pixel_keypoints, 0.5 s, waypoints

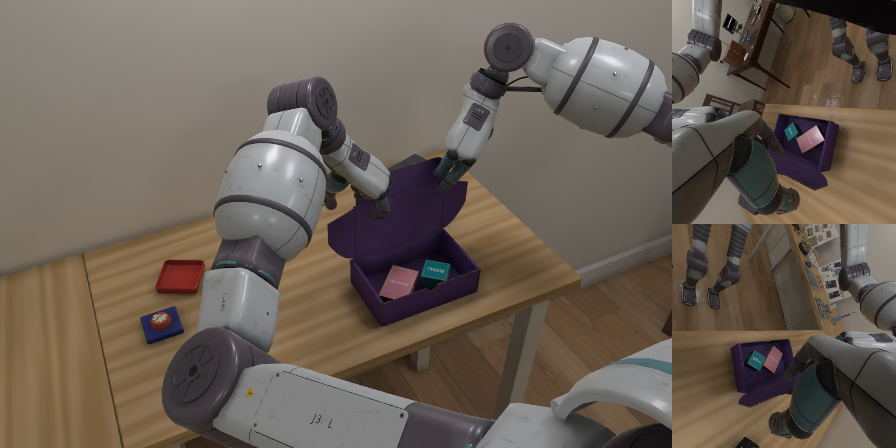R 220 -100 1216, -18 48 86, -47 72 -51, 37, tips 21 19 153, 21 97 155, 9 54 93. L 32 -30 1155, -11 46 88, -97 -25 1, 38, tips 21 -18 154, 21 -97 155, 9 -55 92. Base. Camera 1716, -3 -77 -64

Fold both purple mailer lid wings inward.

R636364500619407499609434501t500500500i500500500m500500500 L524420500498465501531480499t500501500i500500500m500500500 B500500500
